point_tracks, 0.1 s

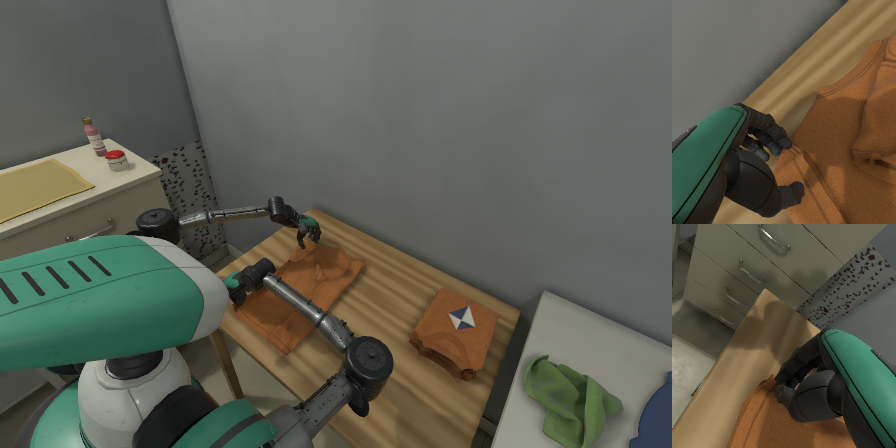R -287 231 938, -5 77 64, -77 -44 47, 0, tips 13 45 122, 18 57 125, 4 56 124, -13 52 122, -27 54 110. L -97 67 1150, 0 78 63, -72 44 -55, 39, tips 15 -20 124, 21 -74 125, 4 -74 125, -13 -74 122, -28 -77 109. Base. Camera 812, 3 -78 -63
0: (231.5, 274.1, 0.862)
1: (239.9, 303.1, 0.933)
2: (235.7, 299.4, 0.943)
3: (0.013, 0.045, 0.122)
4: (0.018, 0.057, 0.125)
5: (0.004, 0.056, 0.124)
6: (-0.013, 0.052, 0.122)
7: (-0.027, 0.054, 0.110)
10: (306.4, 215.3, 1.074)
11: (301.8, 245.5, 1.134)
12: (314.2, 237.8, 1.166)
13: (0.015, -0.020, 0.124)
14: (0.021, -0.074, 0.125)
15: (0.004, -0.074, 0.125)
16: (-0.013, -0.074, 0.122)
17: (-0.028, -0.077, 0.109)
base: (0.000, 0.000, 0.000)

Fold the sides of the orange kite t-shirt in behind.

3: (0.020, 0.073, 0.106)
4: (0.020, 0.039, 0.117)
5: (0.004, 0.048, 0.121)
6: (-0.013, 0.053, 0.122)
10: (306.3, 217.3, 1.080)
11: (301.7, 247.3, 1.139)
12: (314.1, 239.6, 1.171)
15: (0.004, -0.075, 0.125)
